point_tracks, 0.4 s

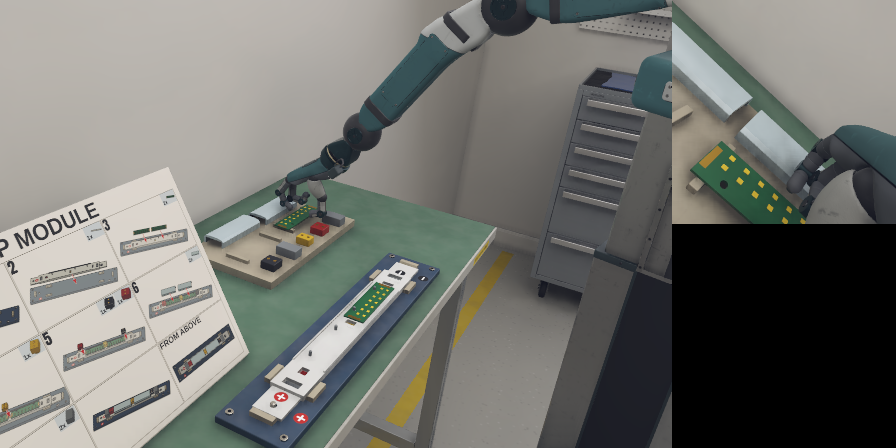R -75 -19 1368, -10 91 41, -88 -27 39, 25, tips 16 19 107, 17 74 107, 6 44 74. Base. Camera 606, 9 -90 -43
0: (304.1, 160.9, 1.318)
1: (308.9, 216.8, 1.359)
2: (290.9, 211.1, 1.377)
3: (0.016, 0.019, 0.107)
4: (0.017, 0.074, 0.107)
5: (0.006, 0.044, 0.074)
base: (0.000, 0.000, 0.000)

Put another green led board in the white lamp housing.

0: (305.6, 164.0, 1.320)
1: (310.1, 219.7, 1.361)
2: (292.0, 214.0, 1.378)
base: (0.000, 0.000, -0.001)
